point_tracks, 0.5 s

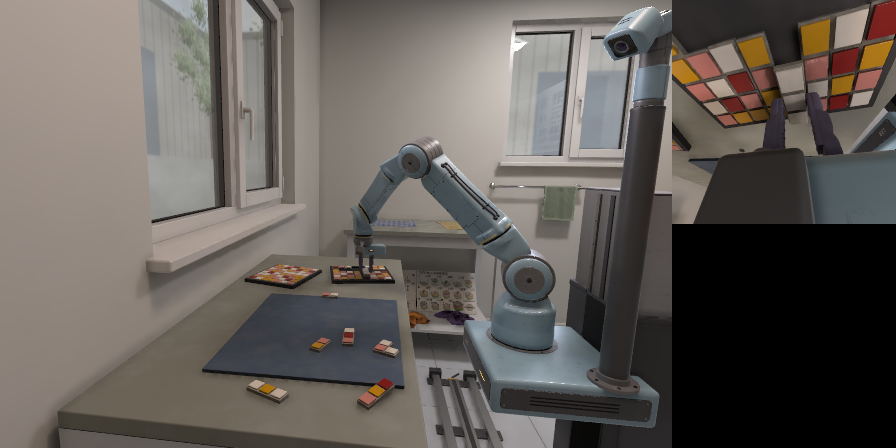R 93 158 1306, -1 99 14, 100 1 4, 23. Base. Camera 386, 1 -99 -15
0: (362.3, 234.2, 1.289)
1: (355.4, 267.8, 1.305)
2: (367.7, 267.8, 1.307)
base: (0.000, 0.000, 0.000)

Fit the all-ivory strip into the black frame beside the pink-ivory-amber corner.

0: (362.5, 236.5, 1.290)
1: (356.3, 270.2, 1.305)
2: (366.9, 270.2, 1.307)
